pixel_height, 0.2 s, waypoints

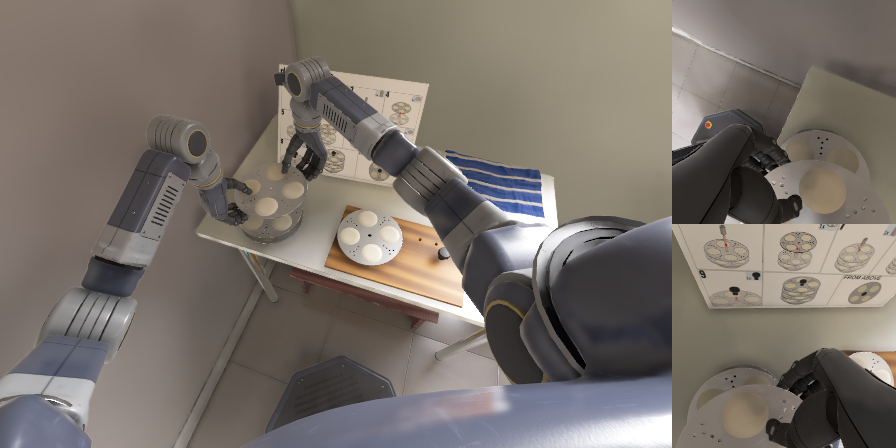R -111 542 502, -56 73 -40, 57 69 45, 27, tips 15 26 125, 22 68 126, 4 68 126, -12 68 121, -28 70 110. L -220 542 410, 48 73 48, 54 -68 49, 27, tips 15 -26 125, 21 -68 126, 4 -67 125, -12 -68 121, -28 -70 109. Base. Camera 710, 0 85 53, 100 0 0

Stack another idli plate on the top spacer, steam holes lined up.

R284169161501495500499t500501500i500499500m500500500r500499500l500500500 L236199161500495500499t500500500i500502499m500501500r500501500l500500500 B500500500
